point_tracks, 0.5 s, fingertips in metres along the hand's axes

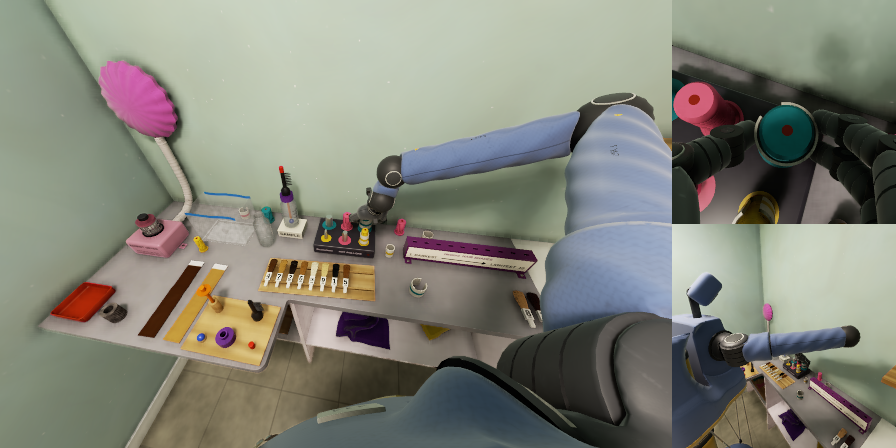R 125 -20 939, -5 20 98, 99 -11 8, 44, tips 0 -33 176, 15 33 178, -15 33 178. Head -19 44. Camera 756, 0 -71 -70
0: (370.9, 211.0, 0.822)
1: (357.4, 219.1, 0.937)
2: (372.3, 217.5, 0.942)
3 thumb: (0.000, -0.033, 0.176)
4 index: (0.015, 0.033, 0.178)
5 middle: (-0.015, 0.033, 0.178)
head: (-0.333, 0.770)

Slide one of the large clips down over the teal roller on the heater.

0: (370.7, 214.4, 0.833)
1: (358.9, 221.8, 0.948)
2: (370.4, 220.6, 0.952)
3 thumb: (0.000, -0.028, 0.175)
4 index: (0.015, 0.029, 0.177)
5 middle: (-0.015, 0.029, 0.177)
